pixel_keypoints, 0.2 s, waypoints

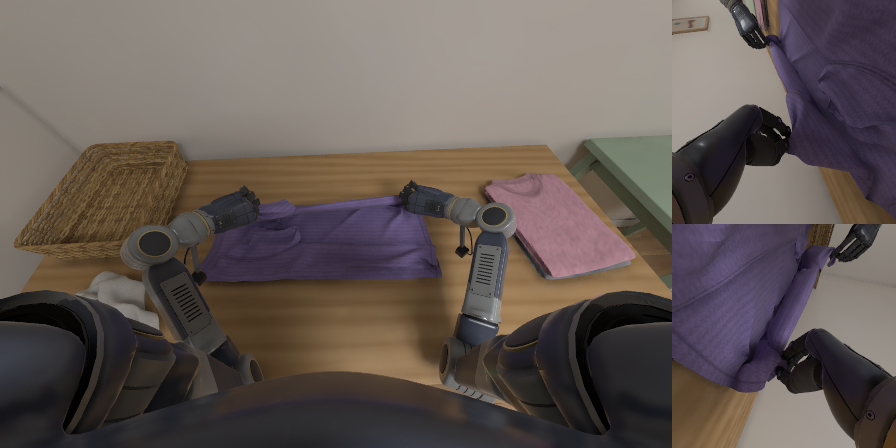R 229 -84 669, 1 -45 89, -100 -1 0, 0, tips 17 46 122, 21 62 126, 4 58 125, -13 54 122, -27 55 109. L -235 -50 580, -17 -40 90, -98 18 -11, 0, tips 16 -54 119, 26 -60 126, 5 -50 122, -12 -51 122, -28 -53 109. Base. Head 0 58. Camera 1408, 0 -53 -85

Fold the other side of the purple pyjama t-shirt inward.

R589483501578458499572458499t499508497i499487495m501497499r500500500l500500500 L398503501405473498413471498t504481488i494522491m500502499r500500500l500500500 B500500500
